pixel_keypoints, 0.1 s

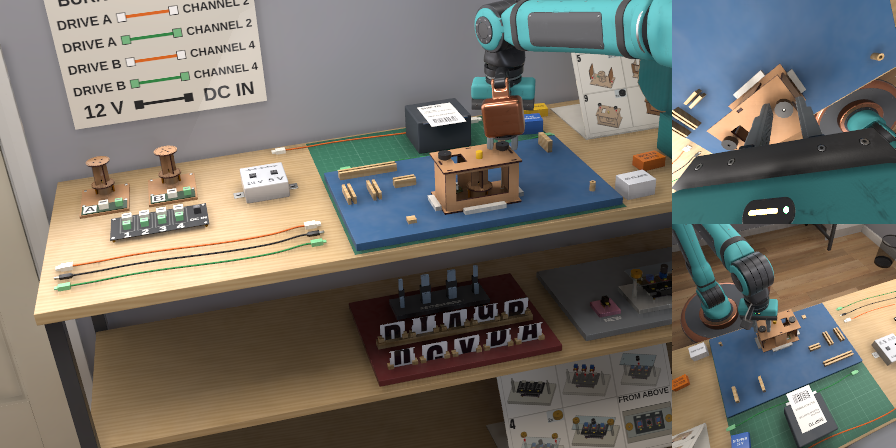R 311 -153 1647, 8 87 49, 97 5 -24, 33. Camera 808, -8 -87 -48

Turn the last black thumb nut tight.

R664286500651380494678373506
